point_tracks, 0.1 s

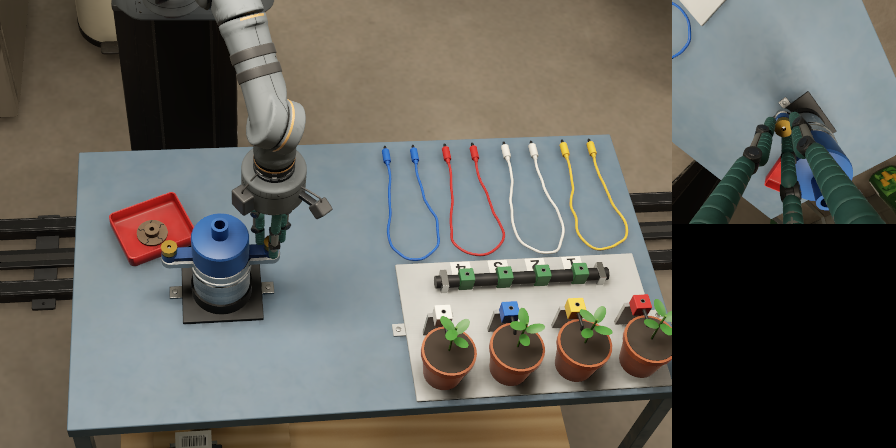R -108 29 1802, -7 59 81, 19 80 -57, 24. Camera 1634, 7 -58 -81
0: (272.1, 196.7, 1.706)
1: (268.6, 229.6, 1.815)
2: (272.6, 251.2, 1.790)

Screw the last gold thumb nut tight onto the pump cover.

0: (272.7, 197.7, 1.706)
1: (275.1, 232.4, 1.814)
2: (267.2, 249.3, 1.793)
